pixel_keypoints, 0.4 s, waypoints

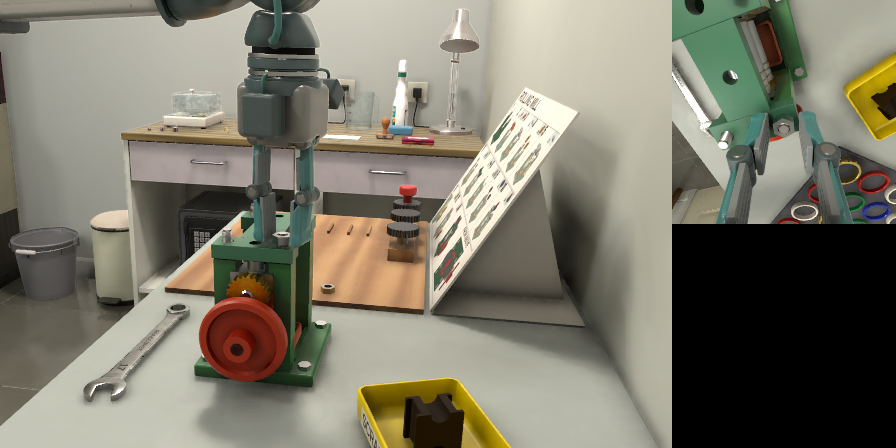R -51 2 602, -3 96 28, 92 14 -38, 25. Base. Camera 336, 3 -96 -28

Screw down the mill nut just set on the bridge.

R447312501425506468467497532
